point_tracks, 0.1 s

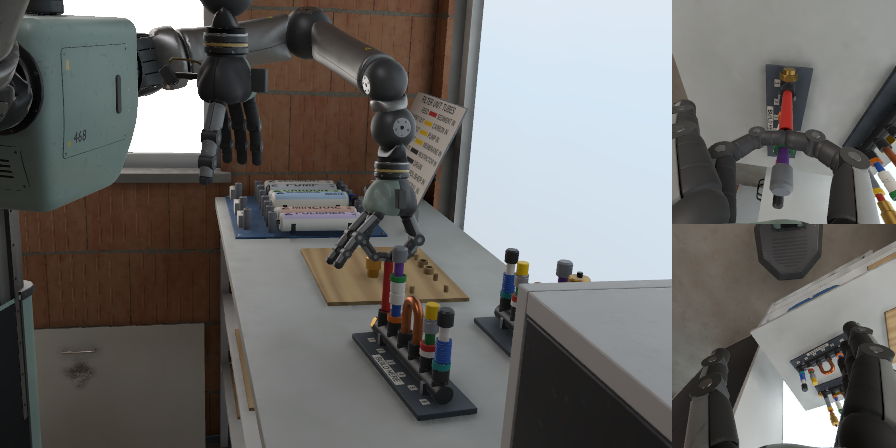R -153 -85 1075, -4 96 27, 20 -25 95, 126, tips 0 -75 145, 23 74 147, 0 74 147, -23 74 147. L 90 68 1336, -3 99 12, 95 -1 30, 0, tips 0 9 125, 23 -97 134, 0 -5 127, -23 -97 133. Base. Camera 573, 4 -96 -27
0: (224.8, 73.9, 1.043)
1: (205.7, 171.5, 1.006)
2: (241.1, 152.8, 1.144)
3: (0.000, -0.075, 0.145)
4: (0.023, 0.074, 0.147)
5: (0.000, 0.074, 0.147)
6: (-0.023, 0.074, 0.147)
10: (389.8, 193.2, 1.322)
11: (392.6, 262.3, 1.339)
12: (381.8, 262.6, 1.333)
13: (0.000, 0.009, 0.125)
14: (0.023, -0.097, 0.134)
15: (0.000, -0.005, 0.127)
16: (-0.023, -0.097, 0.133)
base: (0.000, 0.000, 0.000)

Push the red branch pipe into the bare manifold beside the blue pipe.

0: (228.3, 74.9, 1.043)
1: (209.0, 172.5, 1.005)
2: (244.0, 153.7, 1.144)
10: (389.0, 205.1, 1.327)
11: (390.7, 273.8, 1.345)
12: (379.9, 274.0, 1.339)
13: (0.000, -0.011, 0.112)
14: (0.023, -0.091, 0.138)
15: (0.000, 0.027, 0.101)
16: (-0.023, -0.091, 0.139)
base: (0.000, 0.000, -0.001)
